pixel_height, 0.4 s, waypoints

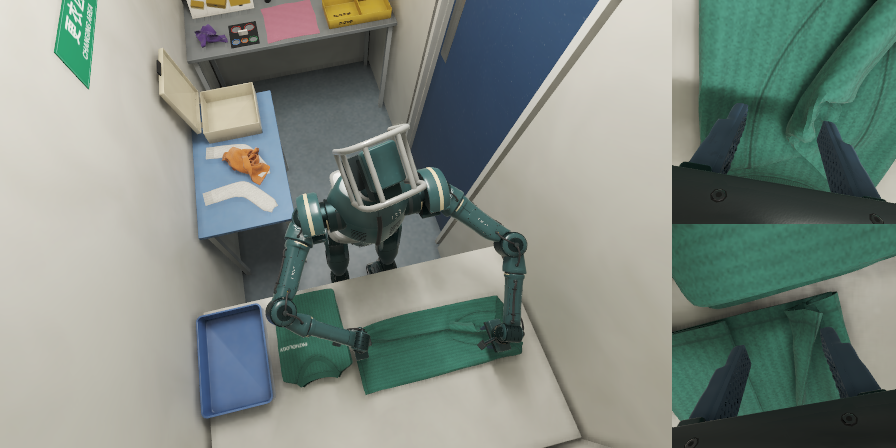R 45 1427 85, 0 100 0, -21 0 98, 60. L 559 1424 114, 0 100 1, -22 -1 98, 60. Base. Camera 1505, -3 92 40, 100 3 0

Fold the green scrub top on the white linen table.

R357344087500500500500 L513322228503500484500 B500500500
